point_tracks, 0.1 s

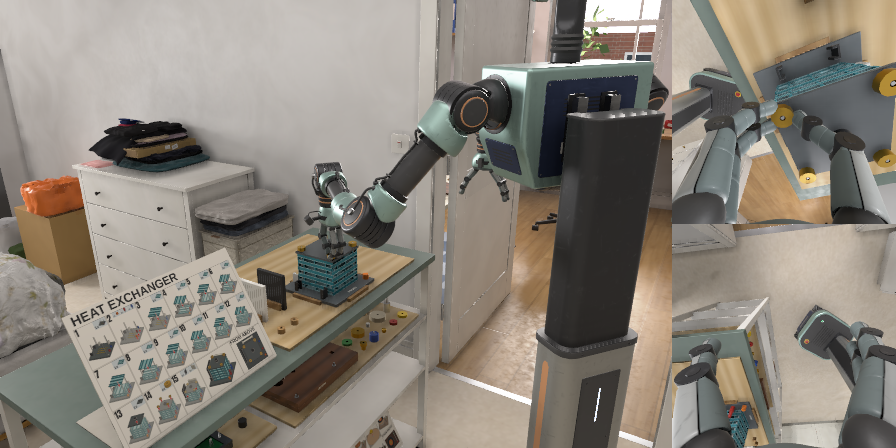R 507 -103 1835, 4 94 33, 79 18 -59, 126, tips 0 -80 143, 12 78 144, -12 79 144. L -15 84 1561, 3 94 33, -53 -27 81, 15, tips 0 17 145, 12 -15 146, -12 -15 146. Base. Camera 759, -3 -94 -33
0: (484.4, 158.9, 1.795)
1: (462.7, 190.2, 1.878)
2: (503.1, 196.3, 1.792)
3: (0.000, -0.080, 0.143)
4: (0.012, 0.078, 0.144)
5: (-0.012, 0.079, 0.144)
10: (328.6, 212.9, 1.521)
11: (326.9, 250.0, 1.575)
12: (333.0, 253.7, 1.547)
13: (0.000, 0.017, 0.145)
14: (0.012, -0.015, 0.146)
15: (-0.012, -0.015, 0.146)
base: (0.000, 0.000, 0.000)

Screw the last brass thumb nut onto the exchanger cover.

0: (484.4, 158.9, 1.795)
1: (462.7, 190.2, 1.877)
2: (503.2, 196.3, 1.791)
3: (0.000, -0.079, 0.143)
4: (0.012, 0.079, 0.144)
10: (328.7, 213.0, 1.522)
11: (328.4, 250.8, 1.570)
12: (331.4, 253.1, 1.553)
13: (0.000, 0.004, 0.140)
14: (0.012, -0.004, 0.142)
15: (-0.012, -0.005, 0.143)
